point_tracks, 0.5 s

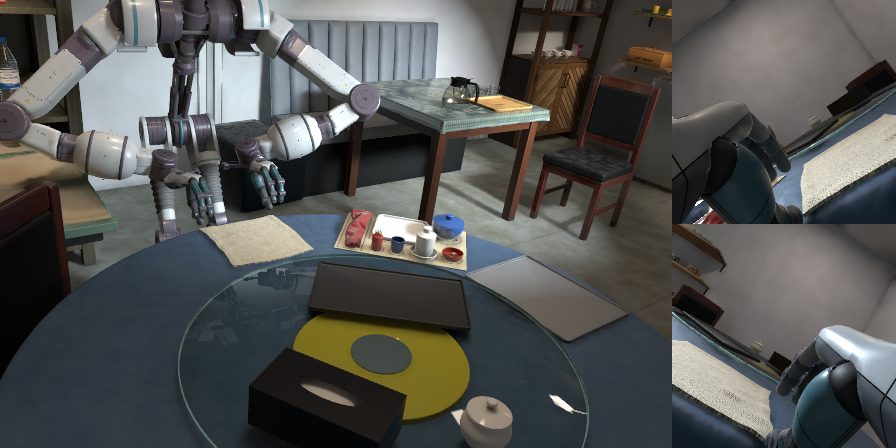R -391 -27 1707, 36 92 -19, 48 -35 -80, 42, tips 21 27 153, 30 89 155, 6 89 154. L -203 -74 1840, 29 93 -23, -43 34 83, 41, tips 21 -27 153, 30 -89 154, 6 -89 154. Base. Camera 794, 9 -90 -43
0: (189.1, 177.1, 1.729)
1: (198.7, 217.7, 1.732)
2: (205.0, 210.0, 1.682)
3: (0.021, 0.027, 0.153)
4: (0.030, 0.089, 0.155)
5: (0.006, 0.089, 0.154)
10: (260.9, 165.4, 1.867)
11: (267.7, 203.3, 1.866)
12: (274.3, 196.1, 1.814)
13: (0.021, -0.027, 0.153)
14: (0.030, -0.089, 0.154)
15: (0.006, -0.089, 0.154)
base: (0.000, 0.000, 0.000)

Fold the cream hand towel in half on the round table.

0: (185.0, 170.0, 1.742)
1: (194.4, 210.3, 1.745)
2: (200.7, 202.4, 1.695)
10: (257.9, 158.9, 1.883)
11: (264.7, 196.5, 1.882)
12: (271.2, 189.0, 1.830)
